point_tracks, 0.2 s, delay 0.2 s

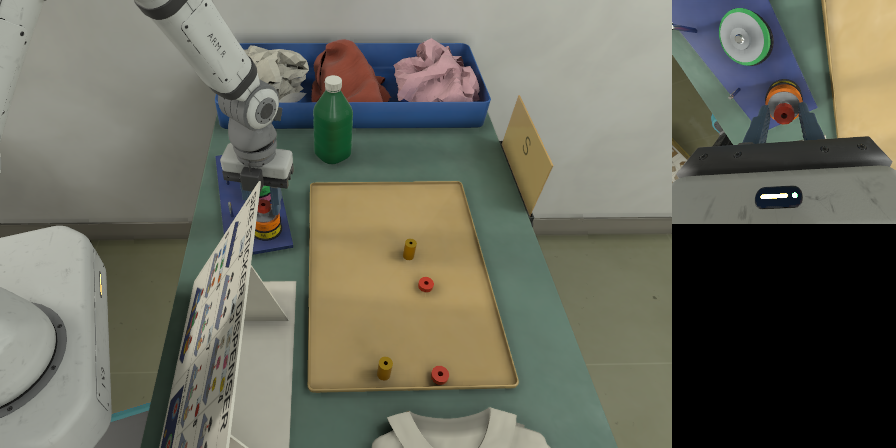R -133 -34 889, -2 66 75, 98 14 -11, 38. Base. Camera 720, 1 -66 -75
0: (255.4, 153.6, 0.799)
1: (247.1, 202.1, 0.892)
2: (277.7, 206.4, 0.886)
base: (0.000, 0.000, 0.000)

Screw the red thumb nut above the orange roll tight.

0: (255.4, 153.6, 0.799)
1: (251.3, 202.8, 0.891)
2: (273.5, 205.6, 0.887)
